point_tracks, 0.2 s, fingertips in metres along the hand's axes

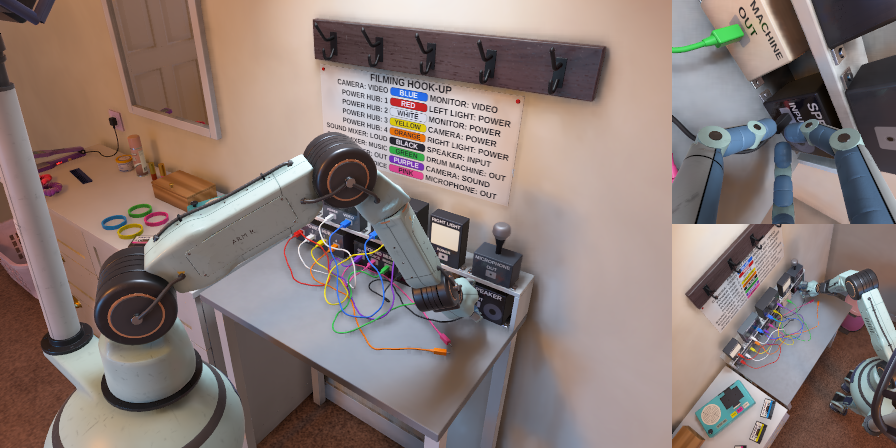R 317 188 1227, 48 22 85, 87 -23 -44, 13, tips 0 -17 146, 8 5 142, -16 8 146. Base. Camera 863, -4 -86 -51
0: (453.0, 296.6, 1.125)
1: (460.7, 302.5, 1.234)
2: (474.3, 300.2, 1.220)
3 thumb: (0.000, -0.017, 0.146)
4 index: (0.008, 0.005, 0.142)
5 middle: (-0.016, 0.008, 0.146)
base: (0.000, 0.000, 0.000)

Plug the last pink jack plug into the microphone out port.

0: (443.4, 294.4, 1.127)
1: (455.1, 302.6, 1.232)
2: (471.7, 301.1, 1.210)
3 thumb: (0.000, -0.019, 0.147)
4 index: (0.015, 0.008, 0.146)
5 middle: (-0.017, 0.009, 0.147)
